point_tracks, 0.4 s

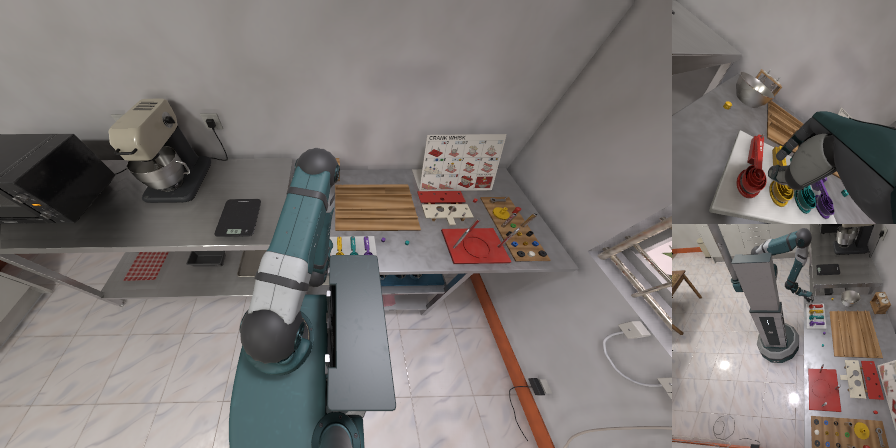R -42 117 953, 4 29 95, 29 -92 27, 4, tips 15 33 124, 16 60 126, 7 43 74. Base. Head -90 53. Camera 922, 0 -60 -80
0: (322.5, 244.9, 0.838)
1: (324.3, 253.2, 0.950)
2: (325.9, 247.9, 0.956)
3: (0.015, 0.033, 0.124)
4: (0.016, 0.060, 0.126)
5: (0.007, 0.043, 0.074)
base: (0.000, 0.000, 0.000)
head: (-1.572, 0.925)

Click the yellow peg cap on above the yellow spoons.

0: (322.5, 244.6, 0.837)
1: (324.2, 253.1, 0.948)
2: (326.0, 247.5, 0.955)
3: (0.015, 0.031, 0.125)
4: (0.016, 0.064, 0.126)
5: (0.006, 0.043, 0.076)
